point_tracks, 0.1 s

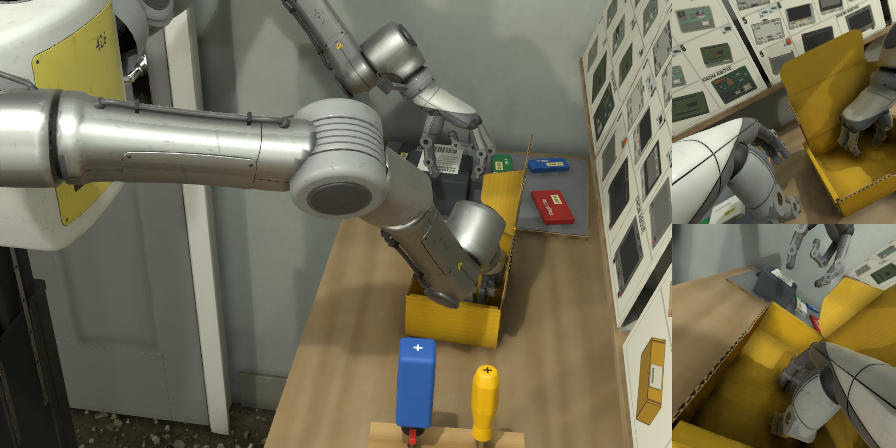R 215 130 1414, 1 85 53, 40 -49 78, 37, tips 14 24 134, 25 77 135, 7 77 135, -11 44 71. L 203 -90 1514, 5 94 33, -97 -4 25, 54, tips 13 -16 134, 25 -86 135, 7 -86 135, -11 -44 71. Base. Camera 880, -1 -85 -53
0: (476.7, 241.8, 1.350)
1: (465.7, 315.2, 1.392)
2: (475.7, 295.4, 1.436)
3: (0.014, 0.024, 0.134)
4: (0.025, 0.077, 0.135)
5: (0.007, 0.077, 0.135)
6: (-0.011, 0.044, 0.071)
10: (453.9, 100.3, 1.474)
11: (432.4, 169.5, 1.524)
12: (476.2, 170.6, 1.505)
13: (0.013, -0.016, 0.134)
14: (0.025, -0.086, 0.135)
15: (0.007, -0.086, 0.135)
16: (-0.011, -0.044, 0.071)
base: (0.000, 0.000, 0.000)

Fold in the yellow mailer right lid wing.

0: (475.3, 248.3, 1.356)
1: (462.8, 323.7, 1.391)
2: (474.9, 300.3, 1.444)
3: (0.013, 0.017, 0.135)
4: (0.025, 0.087, 0.136)
5: (0.008, 0.084, 0.137)
10: (455.0, 100.9, 1.475)
11: (434.4, 170.0, 1.524)
12: (475.9, 171.1, 1.506)
13: (0.014, -0.019, 0.134)
14: (0.025, -0.082, 0.135)
15: (0.007, -0.082, 0.135)
